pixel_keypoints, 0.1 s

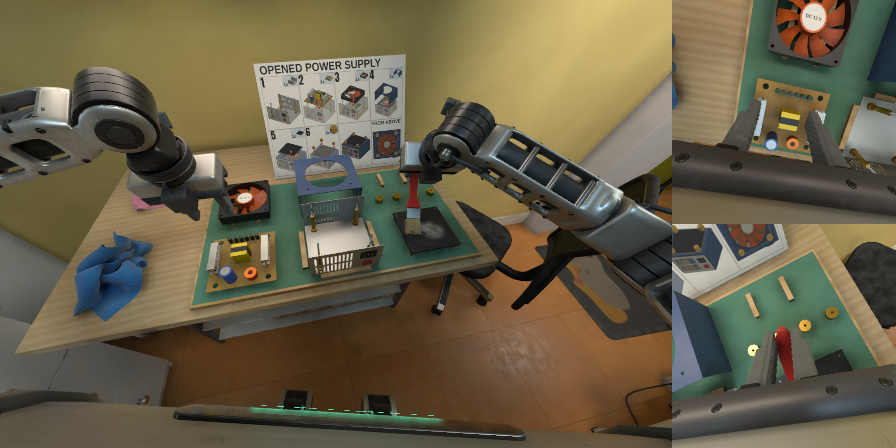R 184 -121 524, 3 4 100, 100 4 -3, 16. L -230 -24 415, -5 42 90, 98 -15 13, 51. Base. Head 3 51. Camera 459, 0 -63 -78

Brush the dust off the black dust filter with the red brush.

R595392540571418531579418532 L337417501 E500500
